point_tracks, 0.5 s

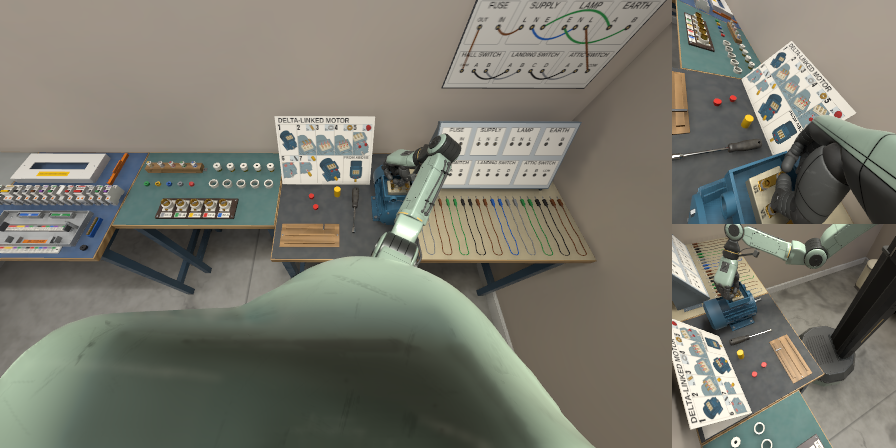R 220 -167 916, 2 51 86, -61 -68 41, 0, tips 23 44 129, 25 67 131, 8 53 87, -14 49 78. Base. Camera 914, 0 -48 -88
0: (398.5, 156.7, 0.812)
1: (393.7, 181.5, 0.912)
2: (390.0, 178.4, 0.920)
3: (0.023, 0.044, 0.129)
4: (0.025, 0.067, 0.131)
5: (0.008, 0.053, 0.087)
6: (-0.014, 0.049, 0.078)
base: (0.000, 0.000, 0.000)

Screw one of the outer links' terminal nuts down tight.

0: (398.4, 156.9, 0.813)
1: (393.7, 181.7, 0.912)
2: (389.9, 178.5, 0.921)
3: (0.012, 0.042, 0.128)
4: (0.034, 0.069, 0.131)
5: (0.008, 0.053, 0.086)
